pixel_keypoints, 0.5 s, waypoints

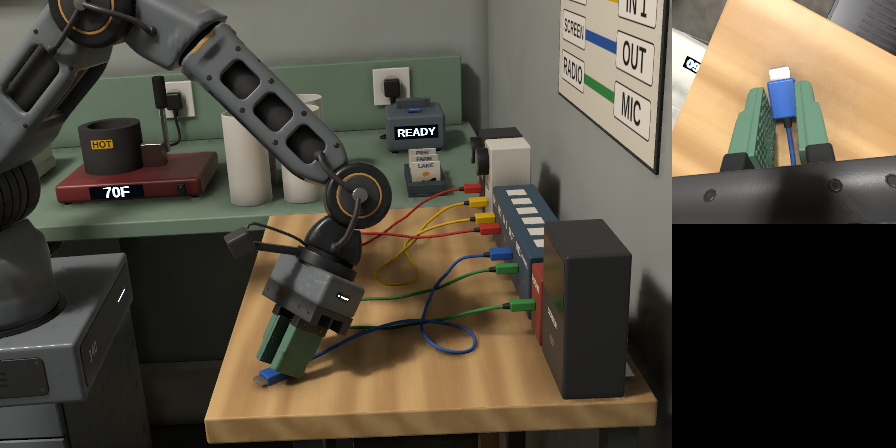R -57 142 882, -42 91 -3, -58 -24 78, 19. Camera 442, -7 -94 -33

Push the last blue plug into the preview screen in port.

R493505497459667496446659478
